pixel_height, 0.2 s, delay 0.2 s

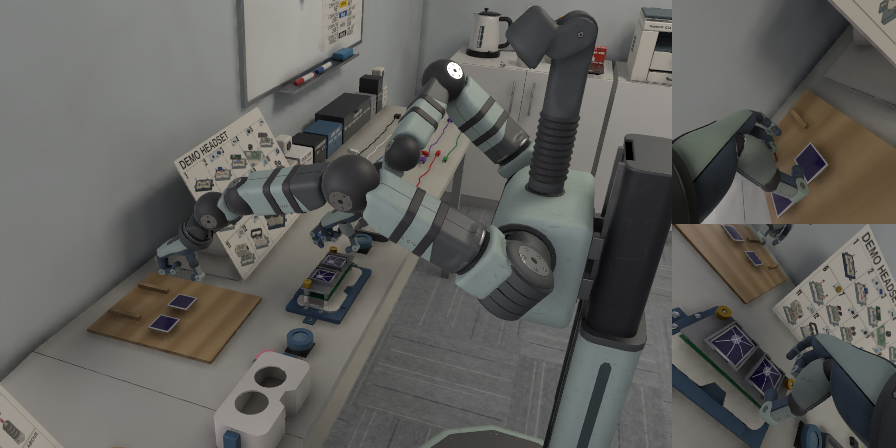R 17 667 1141, 4 100 -2, -93 4 36, 32, tips 13 9 91, 13 70 92, 5 37 62, -9 34 55. L -294 679 1038, 0 100 0, 94 0 -34, 33, tips 13 -8 92, 13 -70 92, 5 -37 62, -8 -34 55. Base. Camera 752, 1 47 88, 100 -3 0

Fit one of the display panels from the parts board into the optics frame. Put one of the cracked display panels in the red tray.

R334250085500500500501t500499500i500500500m500500499r500500500 L179286051500500501500t500500500i500500500m500500500r500500500 B500500500
